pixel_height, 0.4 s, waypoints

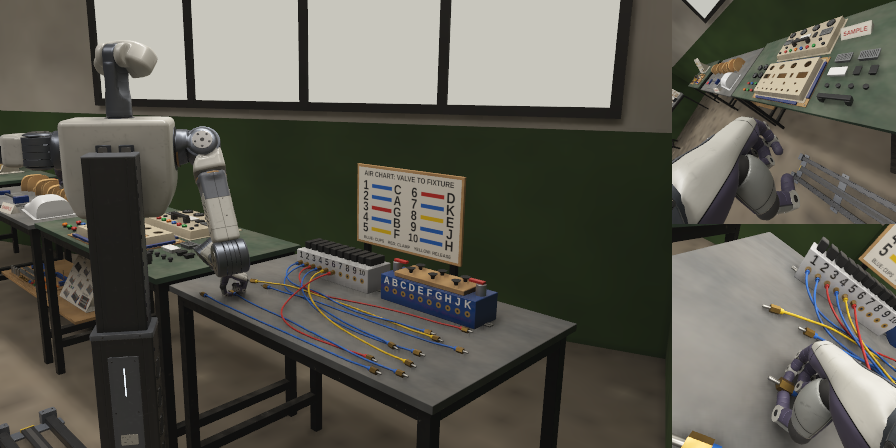R -355 734 2049, -7 99 8, 76 0 65, 1, tips 17 35 105, 19 57 106, 7 43 68, -10 40 61, -21 40 54. L -925 411 2175, 0 100 0, 15 0 -99, 15, tips 17 -25 106, 17 -68 107, 6 -44 74, -10 -40 66, -21 -39 60. Base. Camera 728, 0 22 97, 100 0 0

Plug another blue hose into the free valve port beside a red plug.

R233293008500501501499t504524484i505477484m500500496r500501496l500500498 L075198317500500500501t499501500i500500500m500500500r500500500l500500500 B500500500
